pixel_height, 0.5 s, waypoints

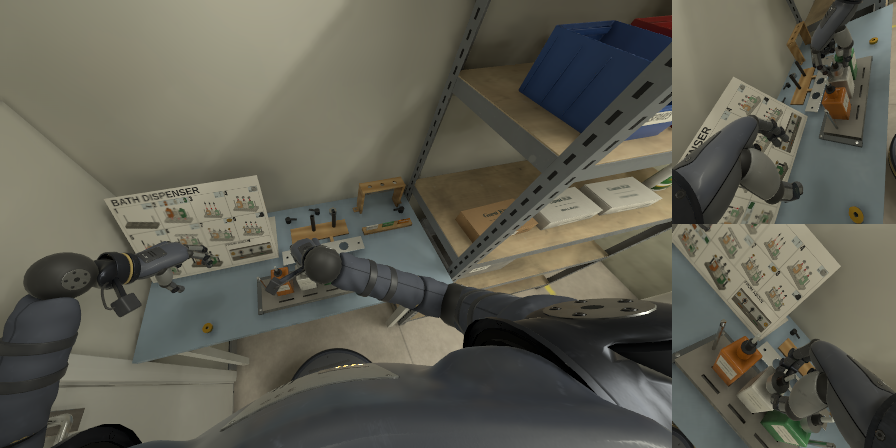R -90 597 270, 0 100 0, -50 0 87, 25, tips 14 26 124, 24 68 126, 6 66 124, -10 40 66, -21 39 59. L -351 523 215, 0 100 0, -52 0 -85, 62, tips 15 -8 125, 24 -85 125, 6 -85 125, -10 -40 66, -21 -39 60. Base. Camera 738, 0 82 58, 100 0 0

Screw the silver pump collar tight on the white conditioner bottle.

R304266141500500500482t504522493i498484495m499491496r500500495l501501496 L193274216500499500501t500500500i500499500m500500500r500500499l500500500 B500500500
